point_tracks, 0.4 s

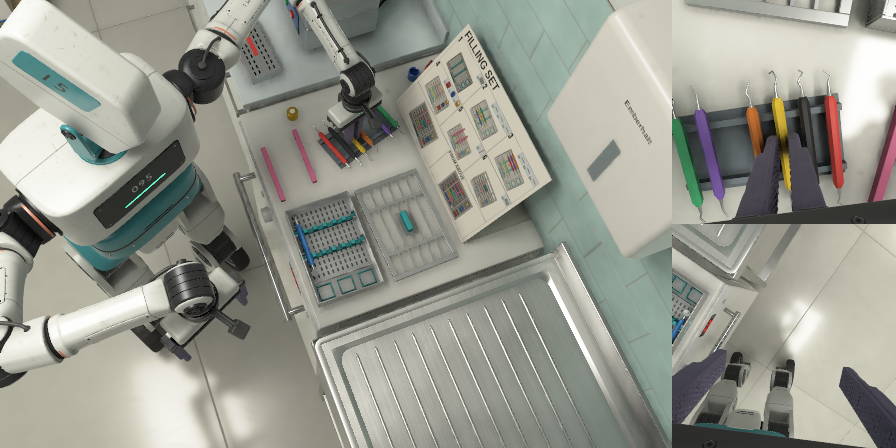R -221 183 1241, -3 35 93, -68 68 -28, 128. L 40 -222 1739, -3 35 93, -78 57 -24, 11. Base. Camera 1576, 3 -35 -93
0: (202.2, 309.2, 1.129)
1: (241.7, 296.0, 1.261)
2: (181.5, 355.0, 1.220)
10: (353.4, 110.7, 1.627)
11: (346.1, 138.1, 1.736)
12: (355.6, 131.4, 1.743)
base: (0.000, 0.000, 0.000)

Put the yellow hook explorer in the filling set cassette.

10: (352.7, 107.6, 1.600)
11: (347.1, 134.4, 1.710)
12: (353.4, 130.1, 1.715)
